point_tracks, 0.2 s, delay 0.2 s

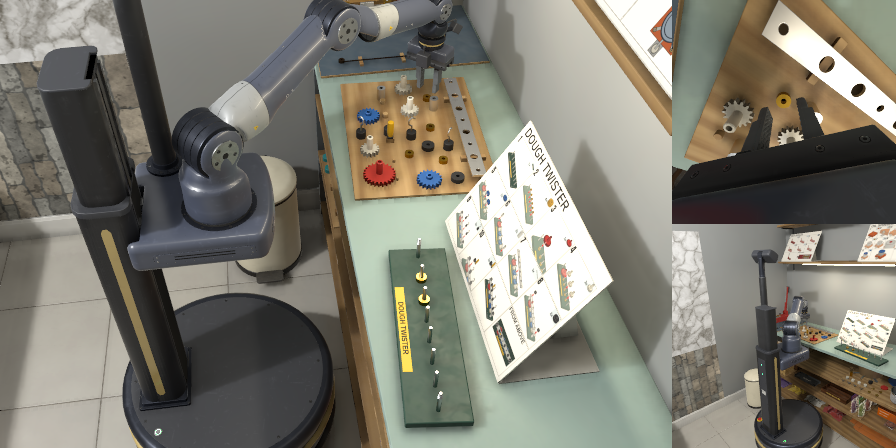R 240 -362 1912, 3 70 71, 82 39 -42, 35. Base. Camera 1162, -2 -70 -71
0: (430.2, 43.5, 1.827)
1: (418.0, 80.7, 1.923)
2: (436.3, 87.3, 1.900)
base: (0.000, 0.000, 0.000)

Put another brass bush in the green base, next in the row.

0: (429.5, 55.0, 1.851)
1: (417.5, 91.2, 1.947)
2: (435.6, 97.8, 1.924)
